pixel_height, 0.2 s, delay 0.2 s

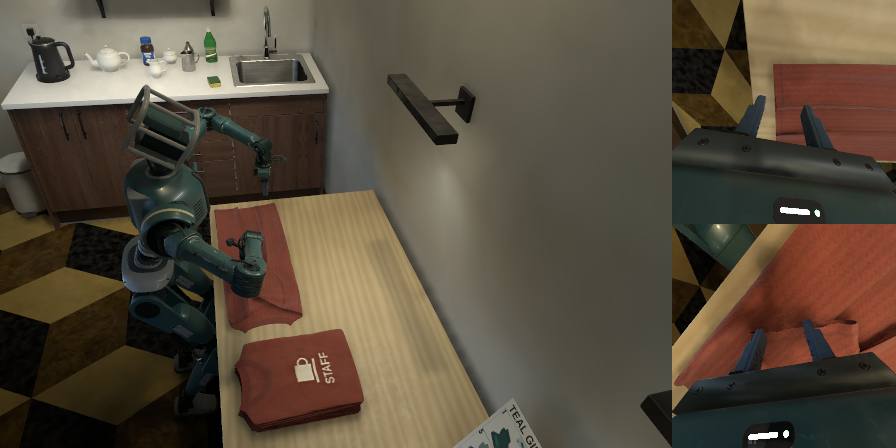R -279 1288 1265, -23 97 7, 29 0 96, 52. L -244 1208 1733, 1 100 0, 6 0 -100, 50. Base. Camera 1318, 3 62 78, 100 -5 0

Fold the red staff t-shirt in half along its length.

R235272055500500500500 L265188110500483501500 B500500500
